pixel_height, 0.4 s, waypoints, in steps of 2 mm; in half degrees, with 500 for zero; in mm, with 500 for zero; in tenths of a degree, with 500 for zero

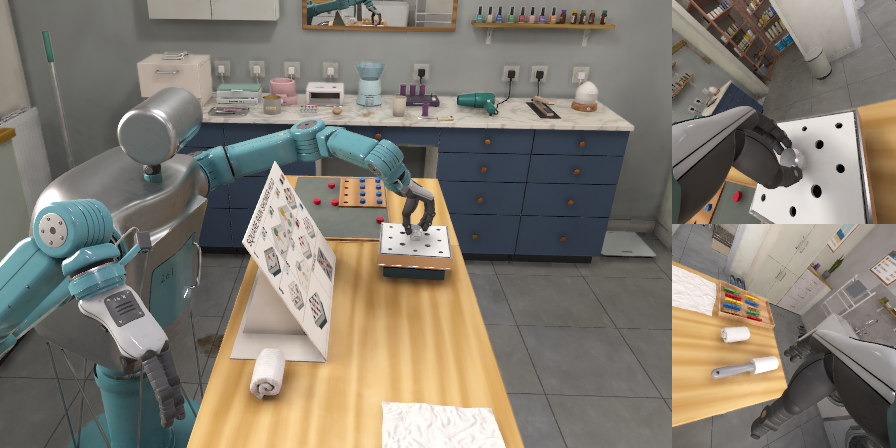R -229 515 574, 0 100 0, 71 0 -71, 96, tips 15 -12 123, 21 106 124, 4 106 125. L 208 651 1312, 0 100 -1, -82 -1 -57, 31, tips 14 -23 125, 22 -69 125, 4 -68 125. Base. Camera 1588, 0 44 90, 100 -1 0

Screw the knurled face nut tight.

R149388536501500500500 L415226468501443500493t501500500i500508500m500504500 B500500500
